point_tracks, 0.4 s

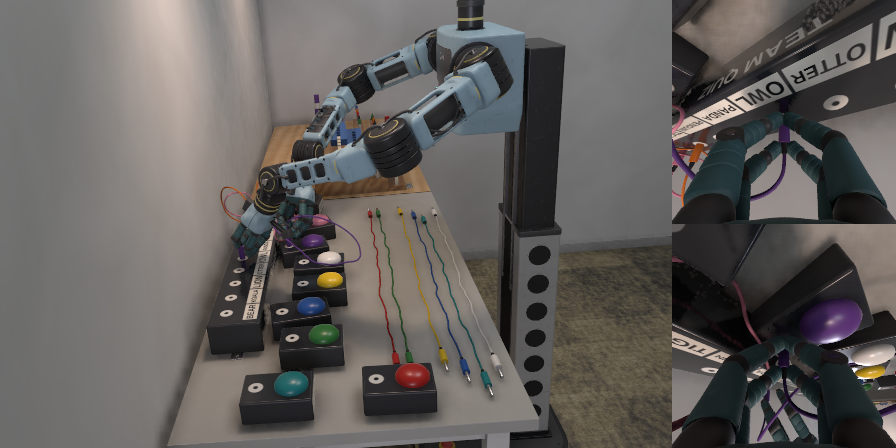R -117 21 1621, -19 97 -14, 87 10 -48, 0, tips 19 -5 132, 19 6 132, -19 9 132, -19 -9 131. L -219 56 1492, -41 71 57, -49 36 -79, 0, tips 19 5 131, 19 -7 131, -19 -9 131, -19 10 132. Base. Camera 705, -8 -92 -38
0: (299.8, 187.1, 1.638)
1: (287.7, 230.4, 1.626)
2: (294.0, 231.2, 1.616)
3: (0.019, -0.005, 0.132)
4: (0.019, 0.006, 0.132)
5: (-0.019, 0.009, 0.132)
6: (-0.019, -0.009, 0.131)
10: (262.0, 210.4, 1.423)
11: (242.9, 247.6, 1.484)
12: (247.8, 244.3, 1.500)
13: (0.019, 0.005, 0.131)
14: (0.019, -0.007, 0.131)
15: (-0.019, -0.009, 0.131)
16: (-0.019, 0.010, 0.132)
base: (0.000, 0.000, 0.000)

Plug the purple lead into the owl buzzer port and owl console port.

0: (300.6, 179.6, 1.639)
1: (286.3, 222.7, 1.634)
2: (298.4, 224.1, 1.615)
3: (0.019, -0.018, 0.131)
4: (0.019, 0.019, 0.131)
5: (-0.019, 0.019, 0.131)
6: (-0.019, -0.019, 0.131)
10: (264.0, 203.6, 1.409)
11: (242.6, 243.8, 1.461)
12: (253.0, 237.1, 1.495)
13: (0.019, 0.020, 0.131)
14: (0.019, -0.020, 0.131)
15: (-0.019, -0.019, 0.130)
16: (-0.019, 0.019, 0.131)
